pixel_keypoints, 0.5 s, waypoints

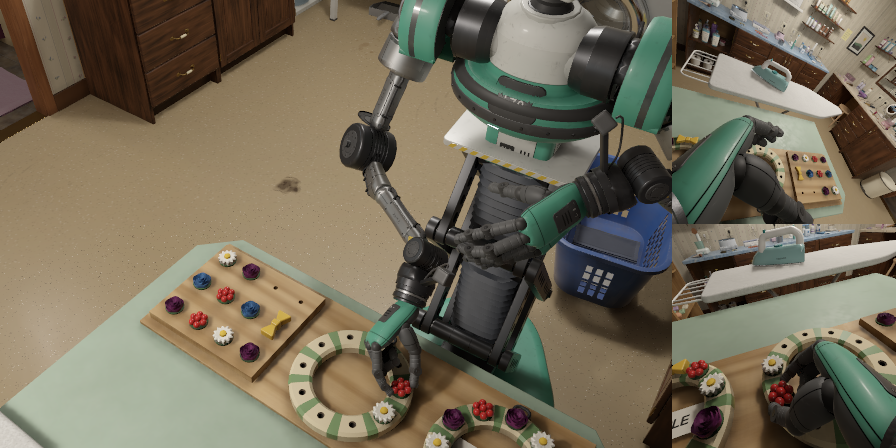R 109 270 1127, 24 97 4, -93 24 -26, 17, tips 15 25 124, 14 68 125, 7 45 63, -11 42 56, -22 42 51. L 207 -14 959, -75 -4 66, 51 -67 54, 96, tips 15 12 123, 21 -106 124, 4 -106 125, -13 -107 122, -28 -104 102. Camera 1021, 1 -73 -69

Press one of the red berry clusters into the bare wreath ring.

R545643511568741509556747513t503532489i506469488m500499500r500500500l500500500 L723487500
